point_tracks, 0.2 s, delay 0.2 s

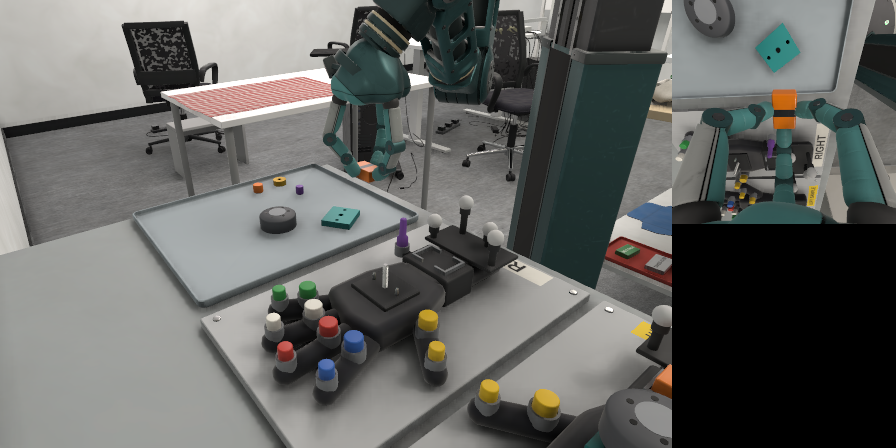R 46 -79 617, 2 88 47, 100 -5 4, 24, tips 0 -21 152, 19 11 152, -16 9 151. Base. Camera 332, -3 -88 -47
0: (370.2, 74.4, 0.561)
1: (352.8, 166.0, 0.616)
2: (385.0, 164.6, 0.618)
3: (0.000, -0.021, 0.152)
4: (0.019, 0.011, 0.152)
5: (-0.016, 0.009, 0.151)
base: (0.000, 0.000, 0.000)

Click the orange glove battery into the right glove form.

0: (416.6, 74.8, 0.475)
1: (398.6, 181.3, 0.530)
2: (423.3, 179.7, 0.532)
3: (0.000, -0.003, 0.143)
4: (-0.003, -0.003, 0.138)
5: (0.004, -0.002, 0.139)
